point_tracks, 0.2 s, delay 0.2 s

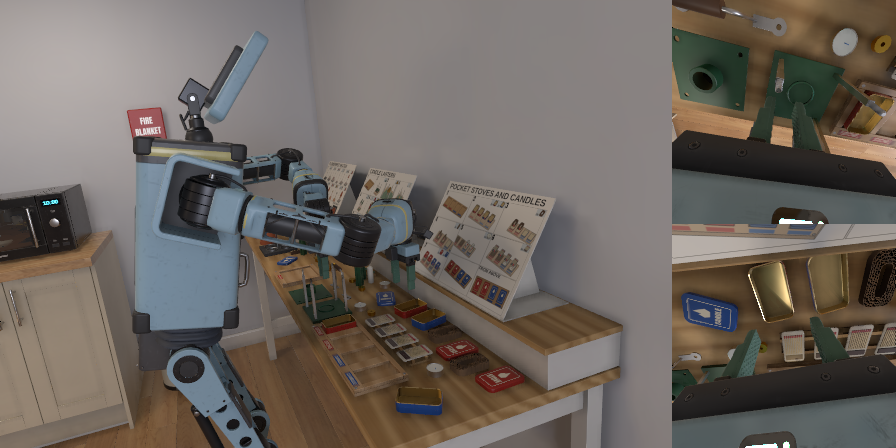R 198 169 1281, 10 97 22, 45 15 -88, 63. L -38 159 1405, 10 97 22, 33 18 -93, 23. Base. Camera 1386, -10 -97 -23
0: (400.0, 241.3, 1.255)
1: (394.6, 277.0, 1.318)
2: (411.2, 284.7, 1.244)
10: (319.3, 236.5, 1.378)
11: (325.3, 274.4, 1.385)
12: (321.2, 270.7, 1.424)
base: (0.000, 0.000, 0.000)

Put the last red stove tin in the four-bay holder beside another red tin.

0: (402.5, 253.5, 1.283)
1: (397.0, 287.8, 1.347)
2: (414.0, 295.9, 1.274)
10: (317.9, 235.8, 1.412)
11: (323.6, 272.8, 1.419)
12: (319.6, 269.2, 1.458)
